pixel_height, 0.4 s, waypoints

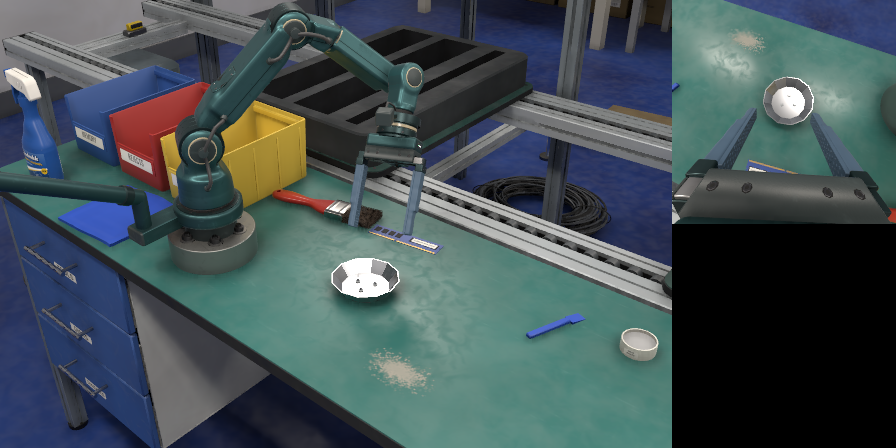R 48 628 1032, -20 81 -55, -91 6 42, 80. Camera 718, -2 52 85, 100 3 0

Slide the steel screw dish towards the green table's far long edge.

R387230064504510506500
